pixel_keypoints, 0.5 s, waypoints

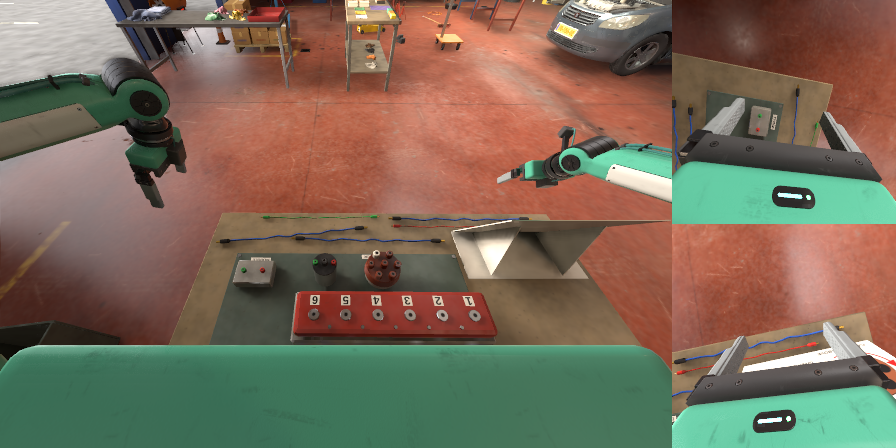R 595 -142 721, 9 7 99, 100 1 -9, 110. L -386 -93 521, -30 60 74, -1 -78 63, 110. Base. Head 0 53. Camera 710, 0 -60 -80

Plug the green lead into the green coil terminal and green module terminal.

R702377449659426454714426389 L318372502 B500500500
